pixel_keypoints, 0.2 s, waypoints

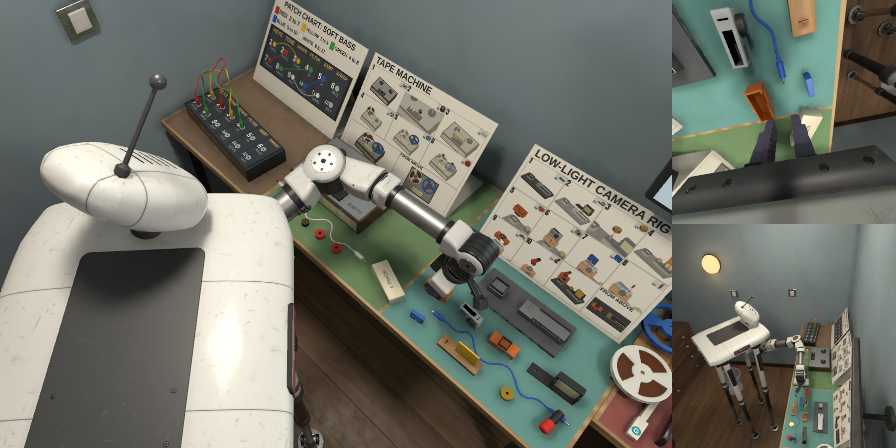R 232 146 1154, -19 39 90, -71 58 -40, 21. Base. Camera 1129, -1 -58 -82

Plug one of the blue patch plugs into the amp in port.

R618568500 B472483501
